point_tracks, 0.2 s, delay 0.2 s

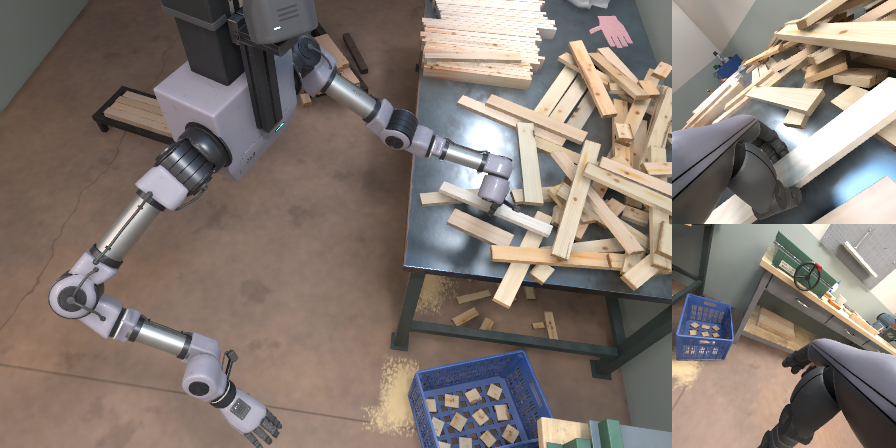R -197 481 1200, 1 57 82, 86 42 -30, 96, tips 15 -12 123, 26 105 124, 5 106 125, -16 106 122, -40 102 103. L 520 -55 1581, 2 57 82, -53 70 -47, 35, tips 15 -21 124, 23 -71 125, 5 -71 125, -13 -71 122, -32 -66 109. Base. Camera 2119, -2 -57 -82
0: (248.2, 403.3, 1.102)
1: (237.6, 403.2, 1.218)
2: (275.1, 428.4, 1.183)
3: (0.015, -0.012, 0.123)
4: (0.026, 0.105, 0.124)
5: (0.005, 0.106, 0.125)
6: (-0.016, 0.106, 0.122)
7: (-0.040, 0.102, 0.103)
10: (503.3, 183.2, 1.482)
11: (490.2, 212.2, 1.568)
12: (496.4, 200.7, 1.593)
13: (0.015, -0.021, 0.124)
14: (0.023, -0.071, 0.125)
15: (0.005, -0.071, 0.125)
16: (-0.013, -0.071, 0.122)
17: (-0.032, -0.066, 0.109)
base: (0.000, 0.000, 0.000)

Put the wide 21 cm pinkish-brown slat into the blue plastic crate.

0: (248.3, 403.2, 1.102)
1: (237.7, 403.2, 1.218)
2: (275.2, 428.4, 1.183)
10: (492.0, 176.1, 1.443)
11: (480.2, 204.5, 1.533)
12: (485.2, 196.2, 1.551)
13: (0.018, -0.054, 0.114)
14: (0.022, -0.054, 0.121)
15: (0.005, -0.061, 0.122)
16: (-0.013, -0.067, 0.121)
